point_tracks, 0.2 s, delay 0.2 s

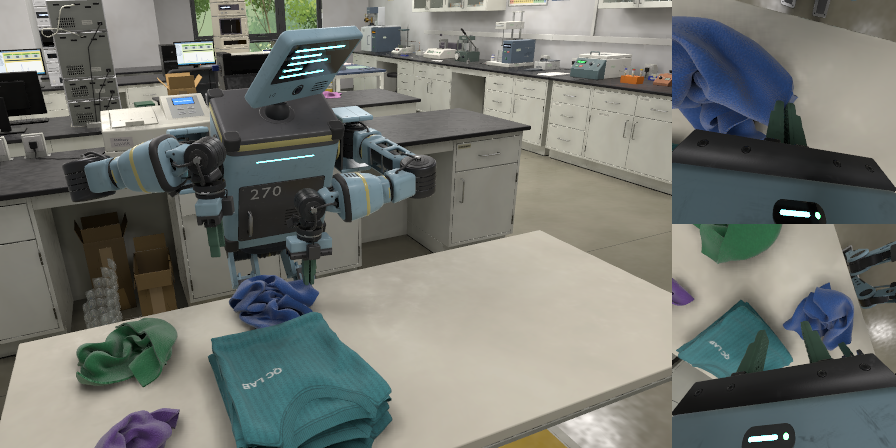R -264 50 1185, 4 93 37, -3 -37 93, 46. L -72 146 1397, -3 93 36, 93 -10 35, 3. Base. Camera 1516, -3 -93 -37
0: (209.8, 194.5, 1.141)
1: (214.0, 251.7, 1.154)
2: (219.3, 239.6, 1.216)
10: (308.2, 236.4, 1.354)
11: (311.8, 277.8, 1.401)
12: (303.4, 279.1, 1.393)
base: (0.000, 0.000, 0.000)

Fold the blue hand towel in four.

0: (209.9, 194.6, 1.141)
1: (214.1, 251.8, 1.154)
2: (219.3, 239.7, 1.216)
10: (326.7, 215.9, 1.345)
11: (326.1, 258.9, 1.389)
12: (318.2, 259.4, 1.380)
